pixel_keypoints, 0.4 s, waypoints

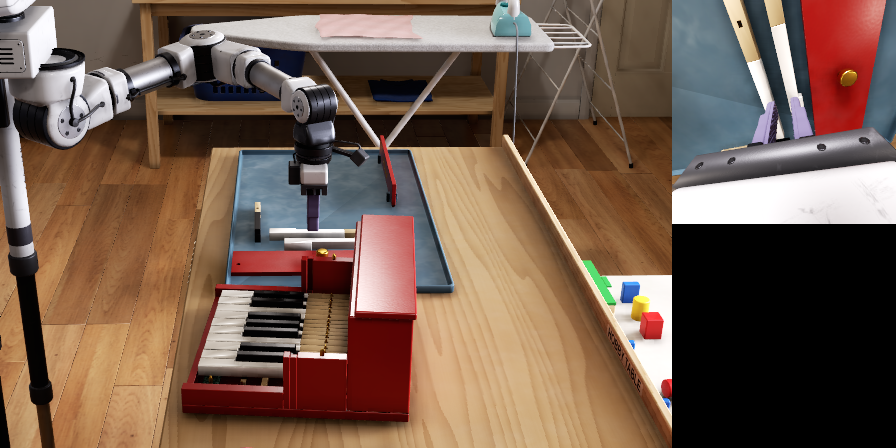R -43 -5 1964, -2 92 40, 5 40 -91, 20. Base. Camera 843, 1 -91 -40

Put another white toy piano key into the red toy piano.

R495407494494492495494506495
